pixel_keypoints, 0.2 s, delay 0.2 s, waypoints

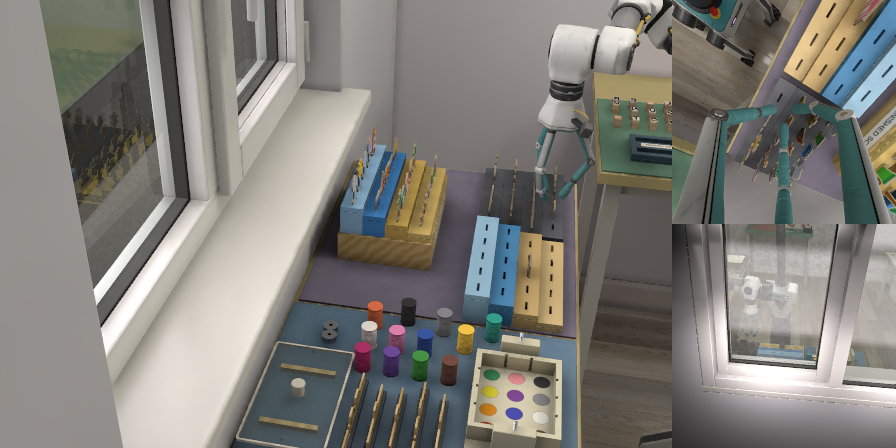R 416 -62 1683, 0 85 53, -98 -11 18, 27, tips 0 -20 199, 17 10 199, -17 10 199. Base. Camera 937, 0 -84 -54

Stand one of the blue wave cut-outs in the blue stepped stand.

R723387537727468536701464536t500500500i500500500m500500500 B500499500
